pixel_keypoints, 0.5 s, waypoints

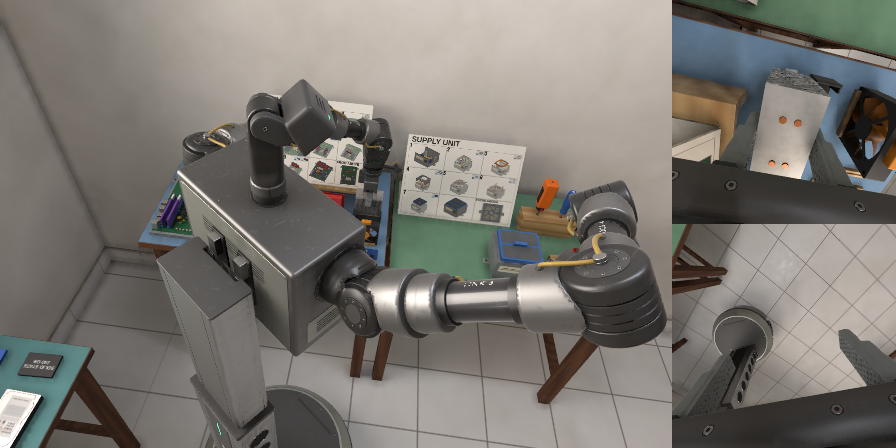R 459 168 983, -5 69 73, 69 55 -47, 110. L 118 -93 1721, -4 69 73, -13 72 -68, 48. Base. Camera 2129, 4 -69 -73

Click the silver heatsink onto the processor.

R750567500 L535412488531459490533443486 B500500500
